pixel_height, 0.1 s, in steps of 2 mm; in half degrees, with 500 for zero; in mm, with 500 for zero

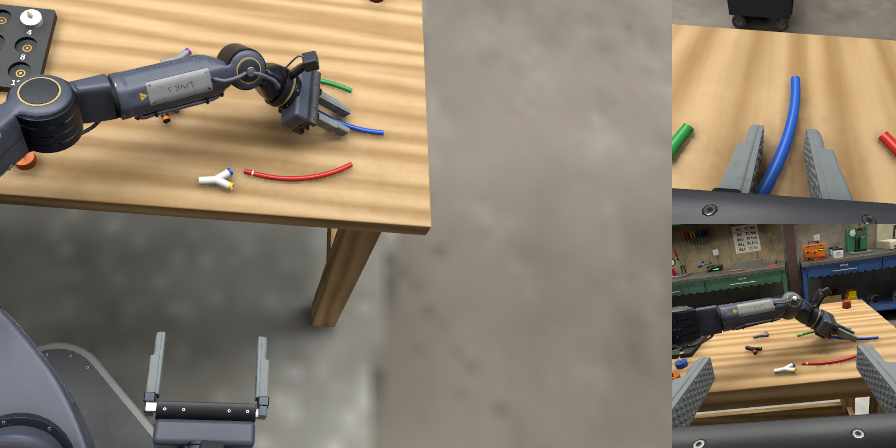R -39 825 205, 0 7 100, 100 4 0, 110. L 155 1051 691, 84 54 -5, -6 0 -100, 31. Camera 1918, 12 90 41, 99 -14 0

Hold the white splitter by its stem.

R211345546500500500500 L341119433500500500497
